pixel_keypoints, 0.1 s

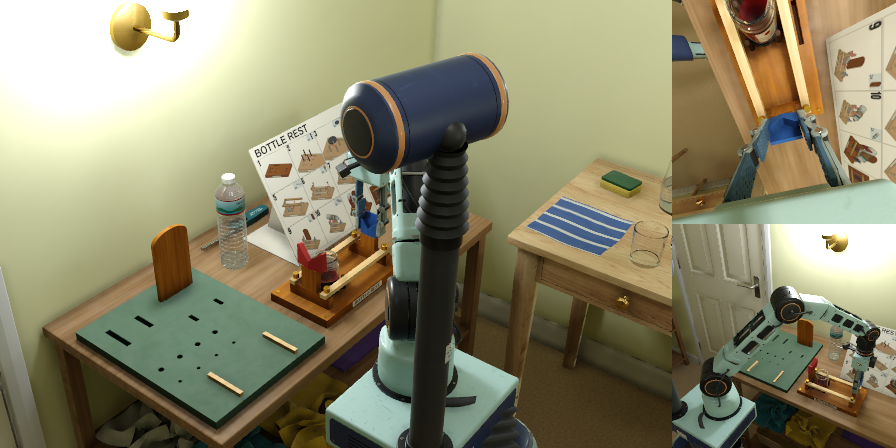R 80 -2 2006, 0 85 53, -78 -33 53, 47. Base. Camera 1964, 0 -85 -53

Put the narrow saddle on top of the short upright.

R534430500547505498520489501 B500500500
